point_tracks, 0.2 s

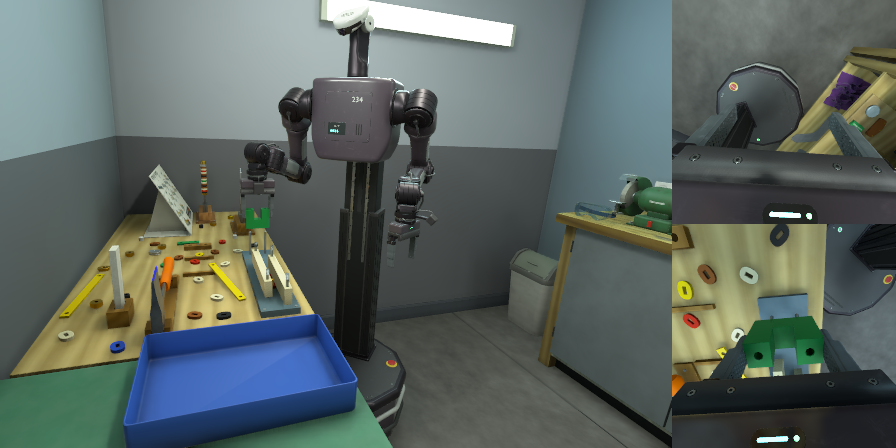R -271 -34 1301, -5 97 26, 94 -4 33, 78. L 207 109 1194, -5 96 26, -68 16 -72, 110. Base. Camera 1252, 5 -97 -26
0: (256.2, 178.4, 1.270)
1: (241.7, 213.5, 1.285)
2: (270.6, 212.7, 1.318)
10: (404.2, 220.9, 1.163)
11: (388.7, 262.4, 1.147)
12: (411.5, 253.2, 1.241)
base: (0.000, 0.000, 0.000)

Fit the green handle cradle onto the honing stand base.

0: (256.2, 179.2, 1.266)
1: (243.1, 214.4, 1.282)
2: (269.1, 213.6, 1.312)
10: (404.3, 220.8, 1.163)
11: (388.7, 262.4, 1.148)
12: (411.6, 253.1, 1.241)
